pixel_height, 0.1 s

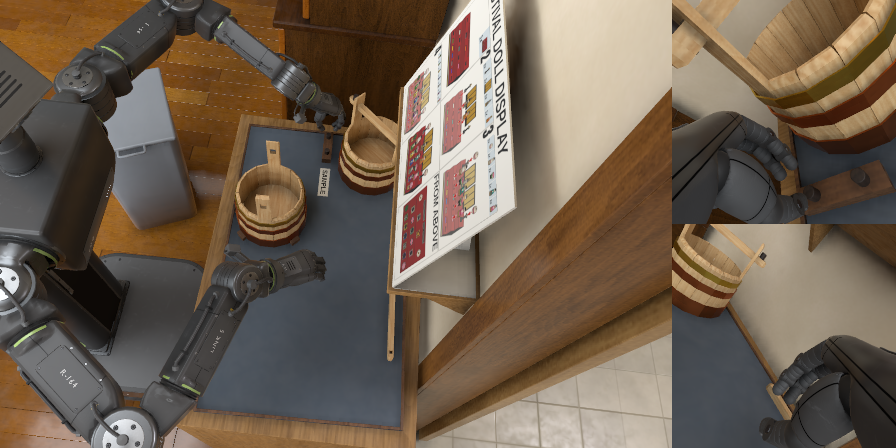R 1 1015 418, 23 96 16, 85 -28 45, 22, tips 13 23 104, 18 57 105, 3 58 105, -10 58 103, -24 60 92. L 52 1105 858, 0 100 -1, -97 0 -23, 20, tips 13 -24 104, 20 -57 105, 5 -56 105, -8 -34 55, -18 -33 49. Base. Camera 1183, 6 89 46, 100 -6 0

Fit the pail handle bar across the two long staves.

R331288153502519506502t500497500i500500500m500501500r500501500l500500500 L327127071501500500497t500499500i500502500m500501500r500500498l500500500 B500500500
